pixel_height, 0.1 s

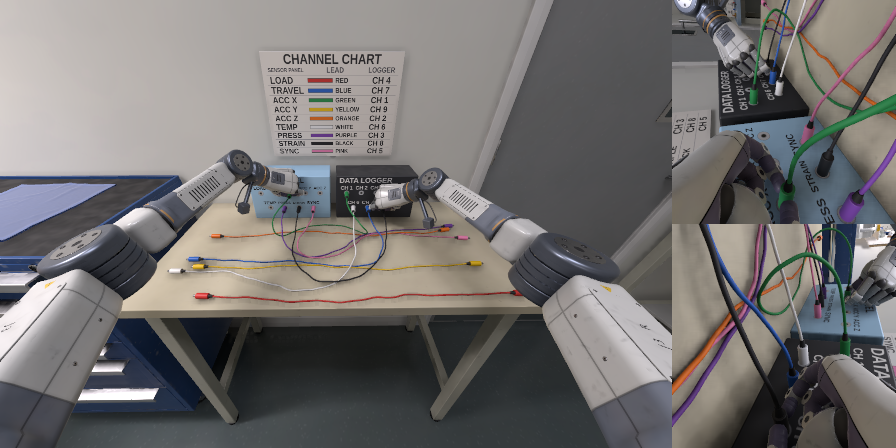R 159 389 688, -3 69 73, -100 0 -5, 3, tips 21 33 106, 19 57 108, 6 45 63, -10 43 56, -22 42 51. L -152 335 687, 0 66 75, -100 0 0, 3, tips 21 -34 106, 19 -58 108, 6 -45 63, -10 -43 56, -21 -42 50. Base. Head 0 34. Camera 433, 0 55 83, 100 0 0

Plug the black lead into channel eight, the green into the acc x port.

R380208041500500500497t499519489i504481487m500500500r500500500l500500501 L290194097498499500497t499481489i503518488m500500500r500500500l500500500 B500500500 E501501
